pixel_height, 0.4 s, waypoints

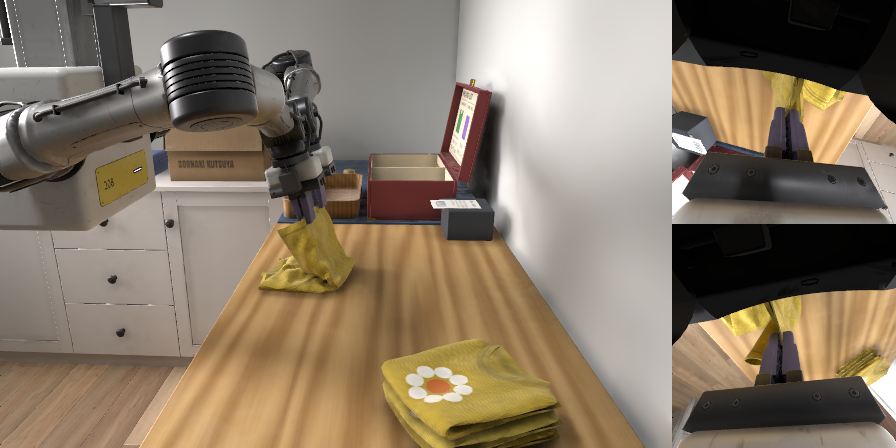R -59 284 936, 24 97 -5, 95 -24 -18, 3. L -40 284 1040, 24 97 -5, -95 25 18, 3. Base. Camera 427, 0 31 95, 100 1 0

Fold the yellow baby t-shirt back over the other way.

R311213148500500502498 L323198148500500502497 B500500500
